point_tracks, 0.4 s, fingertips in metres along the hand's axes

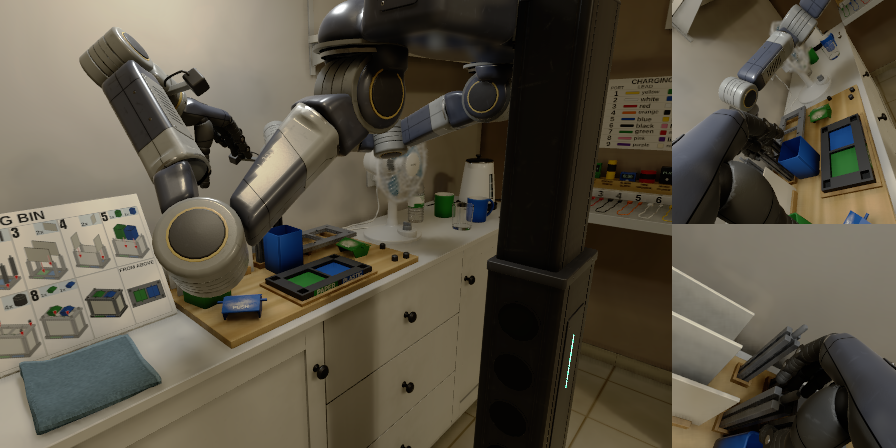R -215 -29 1125, 2 96 27, -57 -21 79, 42, tips 15 18 124, 21 76 125, 4 75 125, -12 76 122, -27 78 109. L -198 -104 728, 16 84 53, -43 54 -72, 96, tips 15 12 123, 21 -106 124, 4 -106 125, -13 -107 122, -28 -104 102. Base. Camera 449, -2 -96 -27
0: (254.4, 169.4, 1.092)
1: (262.4, 214.7, 1.100)
2: (253.1, 210.4, 1.149)
3 thumb: (0.015, 0.018, 0.124)
4 index: (0.021, 0.076, 0.125)
5 middle: (0.004, 0.075, 0.125)
6 ring: (-0.012, 0.076, 0.122)
7 little: (-0.027, 0.078, 0.109)
10: (202.7, 98.8, 0.665)
11: (203.7, 180.2, 0.686)
12: (244.2, 152.0, 0.770)
13 thumb: (0.015, 0.012, 0.123)
14 index: (0.021, -0.106, 0.124)
15 middle: (0.004, -0.106, 0.125)
16 ring: (-0.013, -0.107, 0.122)
17 little: (-0.028, -0.104, 0.102)
base: (0.000, 0.000, 0.000)

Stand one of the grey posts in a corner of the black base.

0: (254.2, 169.6, 1.092)
1: (260.8, 214.3, 1.108)
2: (254.2, 211.3, 1.142)
3 thumb: (0.016, 0.032, 0.124)
4 index: (0.022, 0.064, 0.126)
10: (202.7, 98.9, 0.665)
11: (203.7, 180.3, 0.686)
12: (244.1, 152.0, 0.770)
